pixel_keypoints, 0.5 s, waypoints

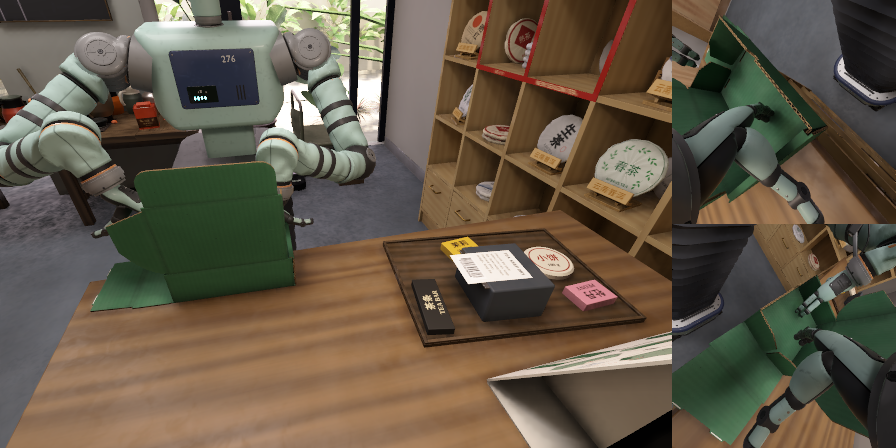R -367 36 640, -19 93 31, 94 9 32, 81, tips 13 -31 89, 18 110 90, 4 111 90. L -108 43 740, 49 74 47, 83 -56 3, 81, tips 13 31 89, 18 -109 90, 3 -110 91. Base. Camera 1336, 0 -83 -55

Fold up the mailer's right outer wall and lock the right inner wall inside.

R245443484239524549292527507t500500500i500500500 L416473504469512503433554506t500500500i500497498m501500500 B500500500
